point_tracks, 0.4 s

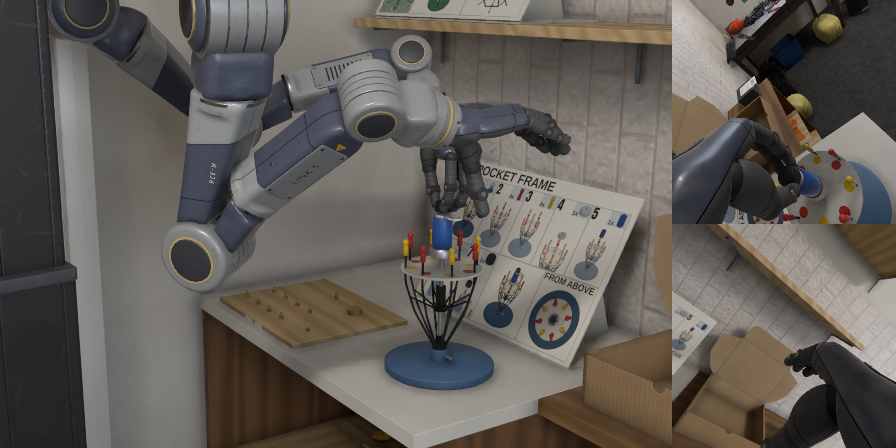R 216 -58 1146, 51 73 47, 72 -65 24, 96, tips 15 -12 123, 21 106 124, 4 106 125, -13 107 122, -28 104 102. L 166 -34 1471, 0 97 24, -52 -21 83, 16, tips 15 -30 124, 24 -61 125, 6 -62 125, -10 -43 56, -22 -42 51. Base. Camera 597, 0 -97 -24
0: (470.2, 96.6, 1.090)
1: (481.2, 206.3, 1.132)
2: (545.7, 144.6, 1.160)
3: (0.015, -0.012, 0.123)
4: (0.021, 0.106, 0.124)
5: (0.004, 0.106, 0.125)
6: (-0.013, 0.107, 0.122)
7: (-0.028, 0.104, 0.102)
10: (444.5, 124.0, 1.442)
11: (435.2, 199.0, 1.485)
12: (449.5, 203.4, 1.456)
13: (0.015, -0.030, 0.124)
14: (0.024, -0.061, 0.125)
15: (0.006, -0.062, 0.125)
16: (-0.010, -0.043, 0.056)
17: (-0.022, -0.042, 0.051)
base: (0.000, 0.000, 0.000)

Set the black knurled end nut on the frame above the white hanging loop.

0: (471.6, 97.3, 1.090)
1: (482.6, 207.0, 1.131)
2: (547.0, 145.2, 1.160)
10: (445.7, 123.8, 1.441)
11: (437.2, 198.3, 1.489)
12: (450.3, 203.8, 1.451)
13: (0.015, -0.026, 0.124)
14: (0.024, -0.065, 0.125)
15: (0.006, -0.066, 0.125)
16: (-0.010, -0.043, 0.055)
